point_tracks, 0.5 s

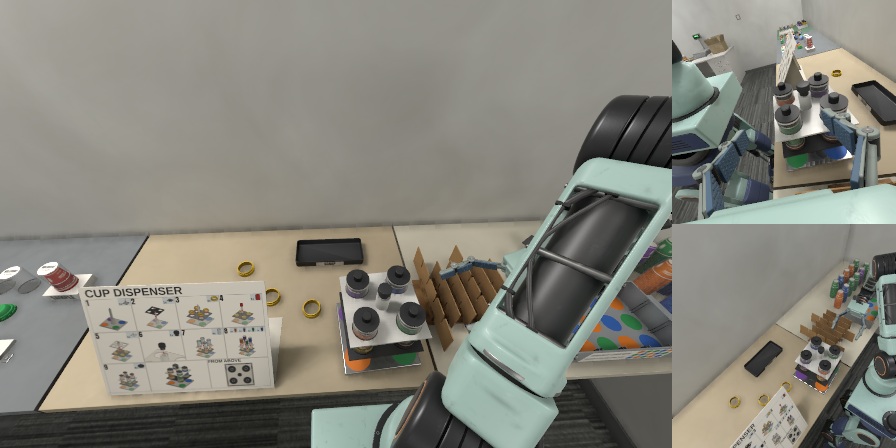R 264 165 564, -90 39 21, -13 -69 71, 118. Base. Camera 774, 0 -72 -69
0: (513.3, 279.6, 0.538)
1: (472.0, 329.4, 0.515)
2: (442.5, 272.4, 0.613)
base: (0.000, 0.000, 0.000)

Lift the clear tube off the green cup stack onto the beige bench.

0: (485.2, 291.5, 0.573)
1: (442.1, 330.8, 0.562)
2: (424.1, 290.0, 0.634)
